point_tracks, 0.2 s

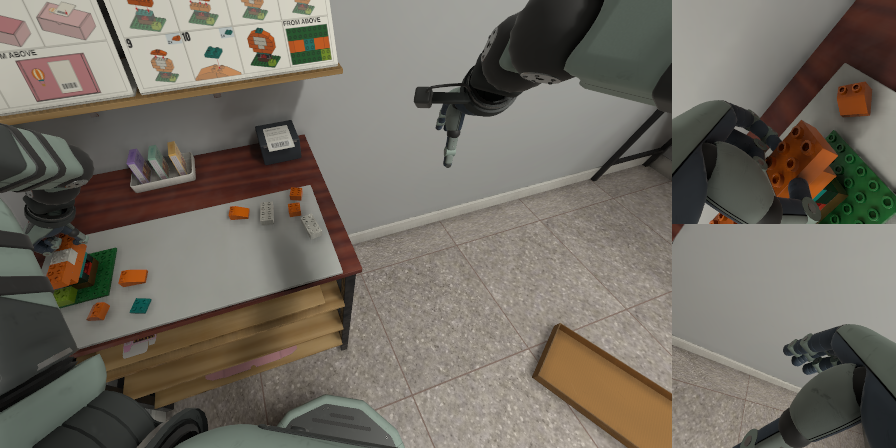R 183 -138 478, 0 61 79, 14 -78 60, 81, tips 13 -10 103, 18 89 104, 3 90 105, -11 90 102. L -573 51 609, 0 59 81, 96 -24 18, 17, tips 15 -19 90, 14 -59 91, 5 -38 52, -8 -36 47. Base. Camera 1399, 0 -61 -79
0: (471.2, 66.1, 0.383)
1: (447.2, 160.4, 0.447)
2: (441.4, 123.7, 0.508)
3: (0.013, -0.010, 0.103)
4: (0.018, 0.089, 0.104)
5: (0.003, 0.090, 0.105)
6: (-0.011, 0.090, 0.102)
10: (17.6, 211.7, 0.513)
11: (77.5, 244.5, 0.612)
12: (58.3, 248.8, 0.606)
13: (0.015, -0.019, 0.090)
14: (0.014, -0.059, 0.091)
15: (0.005, -0.038, 0.052)
16: (-0.008, -0.036, 0.047)
base: (0.000, 0.000, 0.000)

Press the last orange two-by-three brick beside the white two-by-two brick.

0: (470.4, 65.9, 0.383)
1: (446.6, 160.2, 0.448)
2: (441.0, 123.6, 0.508)
10: (19.1, 212.4, 0.515)
11: (74.8, 246.1, 0.613)
12: (63.8, 248.6, 0.610)
13: (0.014, -0.026, 0.088)
14: (0.015, -0.051, 0.089)
